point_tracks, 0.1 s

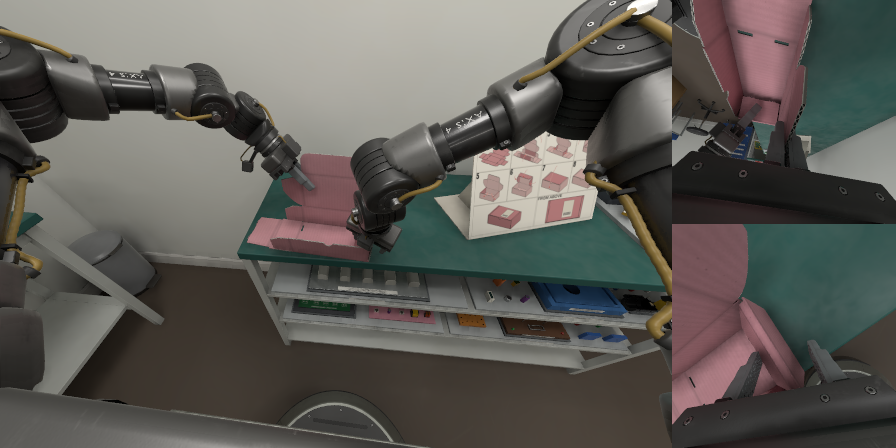R 87 47 579, 7 38 92, 85 46 -25, 64. L -67 -102 578, 63 61 48, 17 -71 68, 2. Base. Head 6 46. Camera 484, 0 -70 -71
0: (373.0, 223.8, 0.468)
1: (354.6, 233.4, 0.589)
2: (383.6, 249.0, 0.568)
10: (273.4, 147.6, 0.521)
11: (310.1, 180.8, 0.586)
12: (307.9, 185.9, 0.571)
base: (0.000, 0.000, 0.000)
head: (0.107, 0.796)

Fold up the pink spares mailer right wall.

0: (372.4, 221.9, 0.472)
1: (354.6, 233.7, 0.591)
2: (382.8, 243.5, 0.577)
10: (273.8, 149.5, 0.525)
11: (309.8, 182.8, 0.589)
12: (307.9, 187.3, 0.575)
base: (0.000, 0.000, 0.001)
